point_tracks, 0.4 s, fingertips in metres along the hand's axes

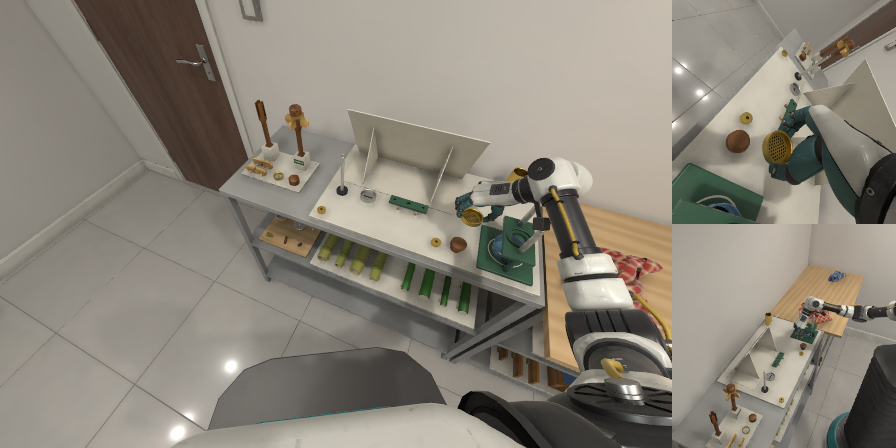R 388 -24 732, 8 44 89, -91 -32 25, 51, tips 15 14 124, 25 80 125, 6 80 125, -10 43 56, -22 42 51. Base. Camera 705, 0 -61 -79
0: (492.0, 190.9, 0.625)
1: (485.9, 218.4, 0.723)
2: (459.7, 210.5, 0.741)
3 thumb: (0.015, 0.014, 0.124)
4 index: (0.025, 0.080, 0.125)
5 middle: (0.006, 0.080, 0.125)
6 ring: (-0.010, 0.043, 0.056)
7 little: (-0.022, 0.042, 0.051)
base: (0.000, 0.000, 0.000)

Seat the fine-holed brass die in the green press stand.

0: (537.0, 202.6, 0.599)
1: (521.3, 228.6, 0.699)
2: (499.2, 222.0, 0.713)
3 thumb: (0.016, 0.036, 0.120)
4 index: (0.023, 0.067, 0.123)
5 middle: (0.006, 0.069, 0.123)
6 ring: (-0.011, 0.043, 0.056)
7 little: (-0.021, 0.041, 0.051)
